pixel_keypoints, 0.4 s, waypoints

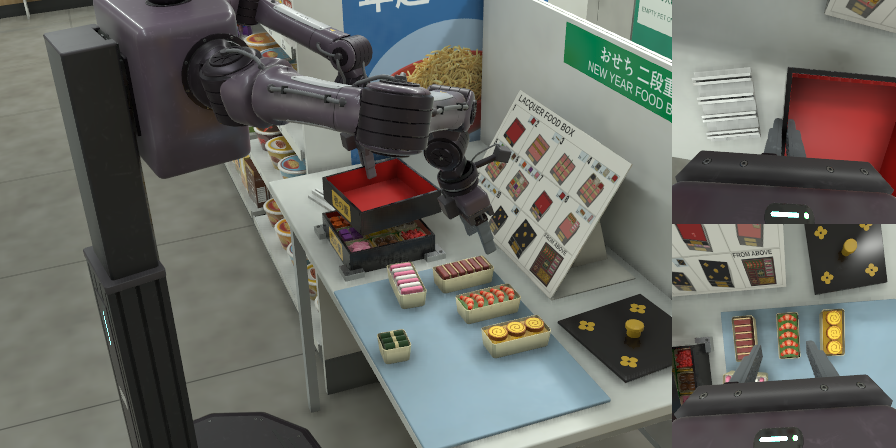R 262 24 1549, 36 75 55, 32 45 -83, 62. L 76 -120 1934, 20 82 54, 43 43 -80, 6. Base. Camera 980, -6 -87 -50

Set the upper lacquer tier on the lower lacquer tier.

R623442500 L522365489534437489531432487 B500500500
